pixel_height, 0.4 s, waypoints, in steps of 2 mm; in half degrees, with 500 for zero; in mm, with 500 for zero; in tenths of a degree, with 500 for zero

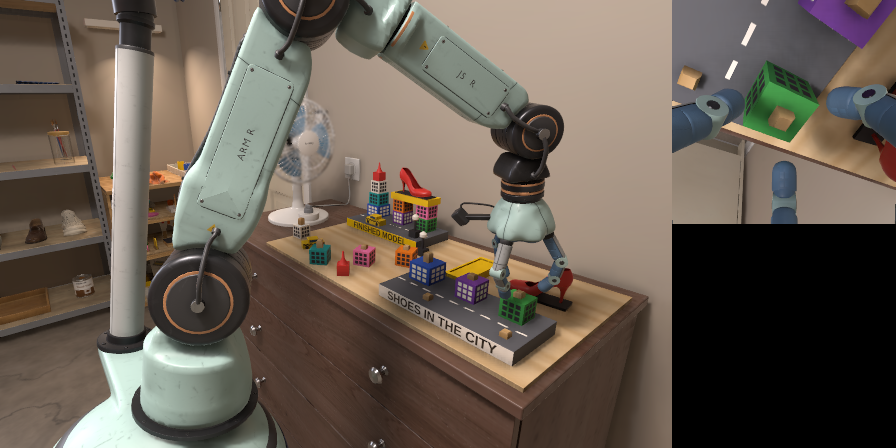R 297 292 593, 12 99 9, 78 -14 61, 59, tips 0 -36 146, 33 19 146, -33 19 146. Base. Camera 1275, 0 30 95, 100 1 0

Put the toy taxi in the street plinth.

R478253506496487502490t500504500i496498500m504497500 B500500500
